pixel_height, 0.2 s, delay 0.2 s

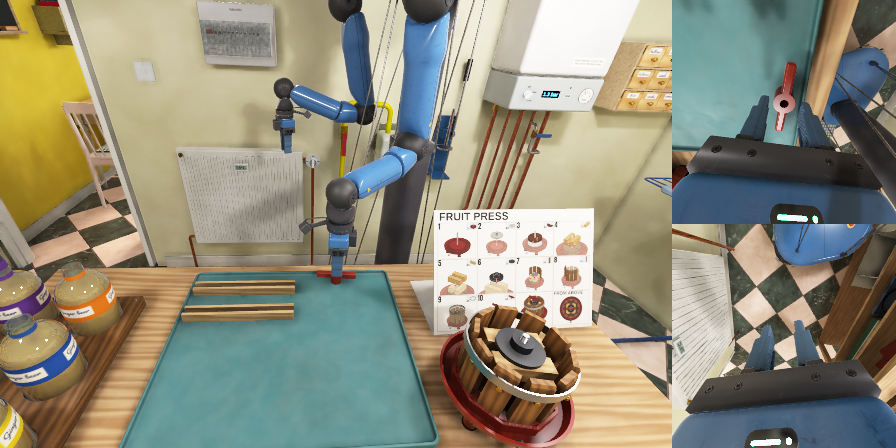R -180 417 1226, 0 100 0, 41 0 -91, 30. L 28 554 671, 0 100 0, 4 0 100, 42. Base. Camera 617, 2 53 85, 100 -5 0

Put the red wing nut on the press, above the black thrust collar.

R285148199 L335272036 B500500500
